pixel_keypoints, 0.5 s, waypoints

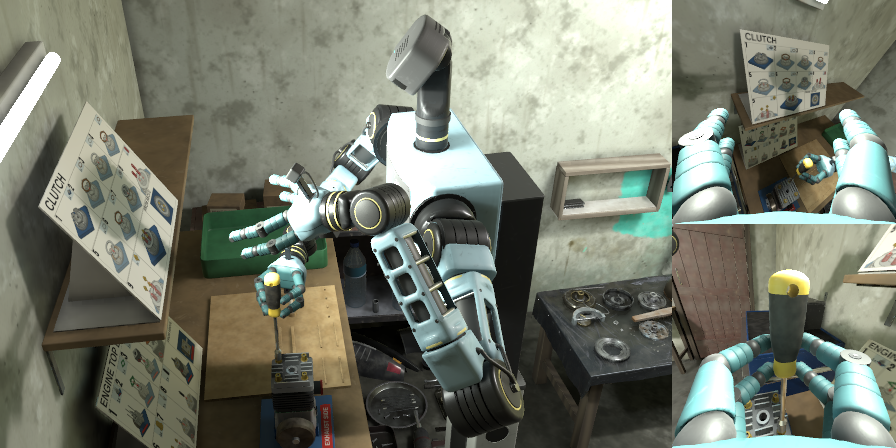R -126 168 1474, -19 59 -78, -98 -13 14, 23, tips 18 -18 128, 19 22 131, -19 18 131, -19 -17 130. L -116 -14 1135, -81 3 58, 40 -69 60, 112, tips 19 66 131, 19 -66 131, -19 -66 131, -19 66 131. Base. Camera 1305, -3 -83 -55

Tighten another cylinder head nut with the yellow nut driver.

R445560500445616500431616497t500525488i501458472m501466481r501532483 L487481500445445500407529500 B500500500
